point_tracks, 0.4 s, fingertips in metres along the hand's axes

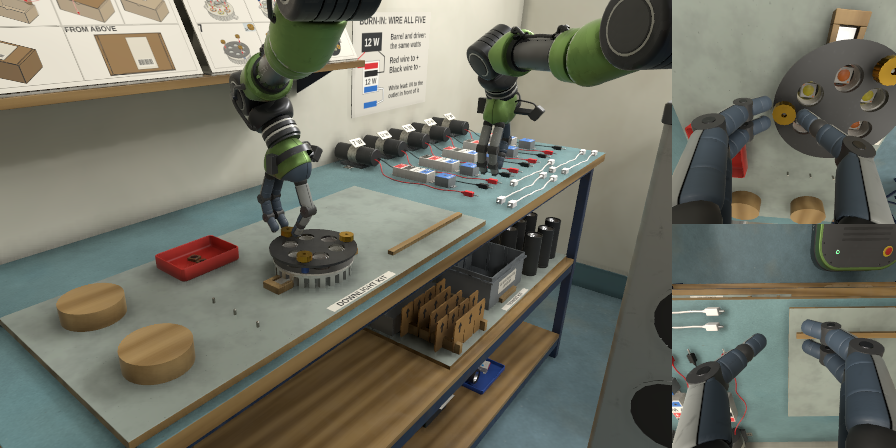R 326 -123 1081, 0 93 37, -59 30 -75, 36, tips 0 -27 146, 12 26 147, -12 26 147. L -84 2 912, -3 92 39, 75 28 -60, 25, tips 0 22 146, 12 -21 147, -12 -21 147. Base. Camera 425, 0 -93 -38
0: (500.2, 104.4, 1.036)
1: (498.1, 160.6, 1.102)
2: (488.3, 166.4, 1.059)
3 thumb: (0.000, -0.027, 0.146)
4 index: (0.012, 0.026, 0.147)
5 middle: (-0.012, 0.026, 0.147)
10: (286.7, 157.2, 0.865)
11: (296.0, 227.8, 0.899)
12: (277.8, 220.3, 0.926)
13 thumb: (0.000, 0.022, 0.146)
14 index: (0.012, -0.021, 0.147)
15 middle: (-0.012, -0.021, 0.147)
base: (0.000, 0.000, 0.000)

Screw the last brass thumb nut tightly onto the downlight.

0: (500.2, 104.3, 1.036)
1: (498.1, 160.5, 1.102)
2: (488.3, 166.3, 1.059)
3 thumb: (0.000, -0.028, 0.146)
5 middle: (-0.012, 0.027, 0.147)
10: (286.5, 156.4, 0.868)
11: (299.5, 221.9, 0.921)
12: (274.9, 225.3, 0.904)
